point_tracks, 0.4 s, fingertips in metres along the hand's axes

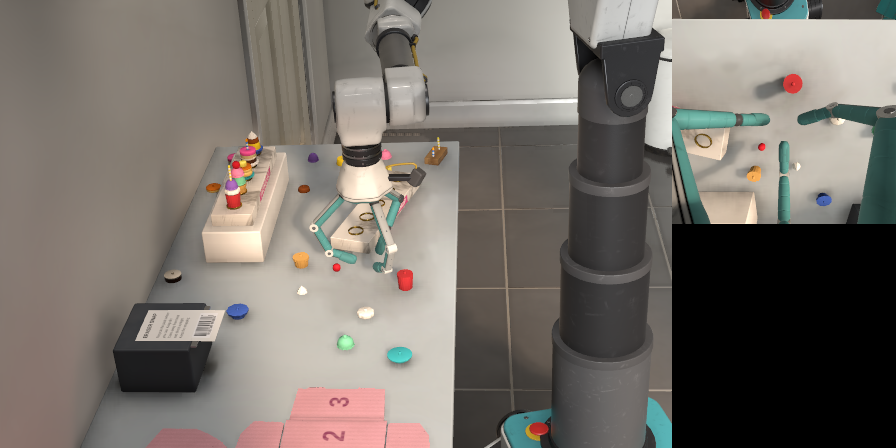R 55 78 1782, 8 87 49, -58 44 -68, 41, tips 0 -27 167, 23 13 168, -23 13 168. Base. Camera 964, -8 -87 -49
0: (364.8, 205.9, 1.723)
1: (380.2, 263.2, 1.803)
2: (358.7, 281.0, 1.761)
3 thumb: (0.000, -0.027, 0.167)
4 index: (0.023, 0.013, 0.168)
5 middle: (-0.023, 0.013, 0.168)
base: (0.000, 0.000, 0.000)

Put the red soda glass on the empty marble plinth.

0: (381.7, 207.5, 1.714)
1: (396.4, 265.0, 1.794)
2: (375.2, 283.0, 1.752)
